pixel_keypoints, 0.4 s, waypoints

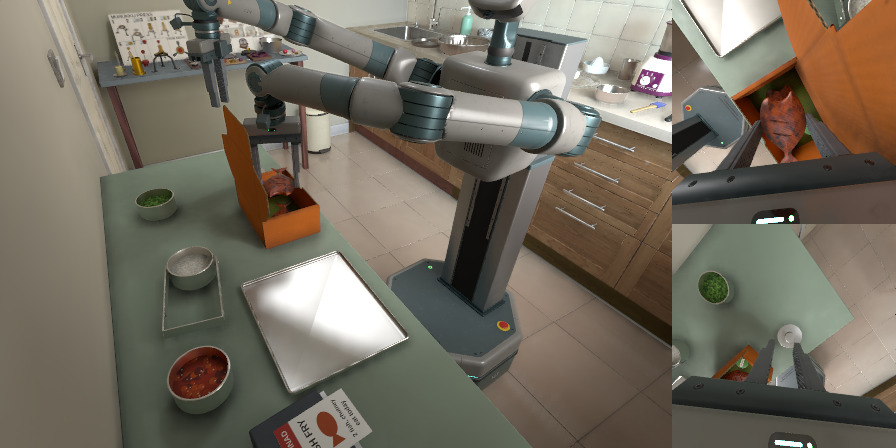R -331 -353 1090, 0 80 59, 36 -56 75, 34. L -146 -105 970, 1 80 60, -99 7 -9, 80. Base. Camera 1477, 0 -80 -60

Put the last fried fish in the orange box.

R376248500377320497390309503 L440406532427470530461466529 B500501500
